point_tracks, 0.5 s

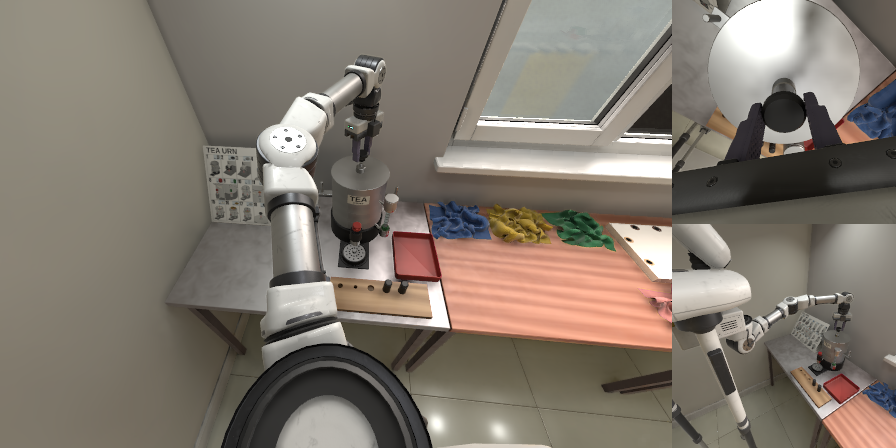R 79 -216 748, 0 66 75, 71 -53 47, 40. Base. Camera 744, 0 -67 -74
0: (364.0, 114.5, 0.658)
1: (353.9, 157.1, 0.734)
2: (366.8, 149.5, 0.762)
base: (0.000, 0.000, 0.000)

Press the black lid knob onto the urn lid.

0: (363.2, 120.2, 0.670)
1: (354.4, 161.0, 0.748)
2: (365.0, 154.6, 0.771)
